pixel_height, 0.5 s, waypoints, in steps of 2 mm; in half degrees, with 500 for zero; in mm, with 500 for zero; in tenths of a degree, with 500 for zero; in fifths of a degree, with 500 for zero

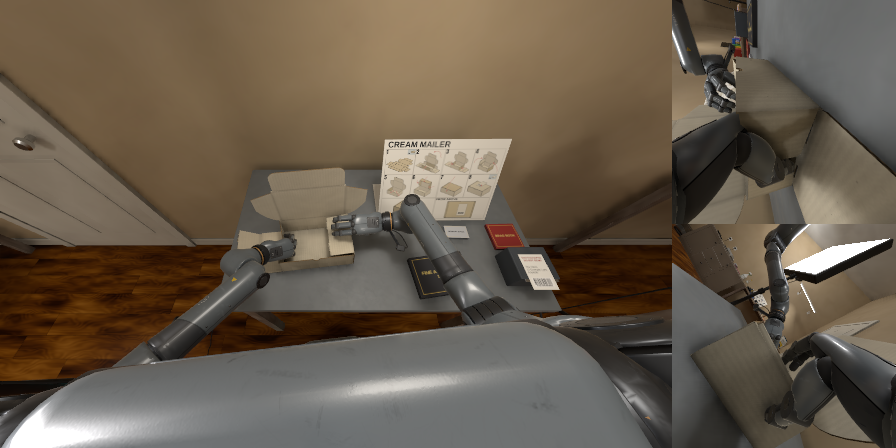R 28 671 392, -65 70 29, -76 -57 -31, 65, tips 16 7 123, 27 87 125, 6 90 125, -16 86 121. L -181 721 368, -11 69 72, -99 -3 -11, 0, tips 17 -37 123, 24 -51 125, 6 -50 123, -13 -48 120. Base. Head -6 58. Camera 1524, 0 85 53, 100 0 0

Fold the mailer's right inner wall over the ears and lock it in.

R343231418505508474488t500507500i500493500m500495500r500495500 L285244397502501499501t503473488i499516492m500505497r500504498 B500500500
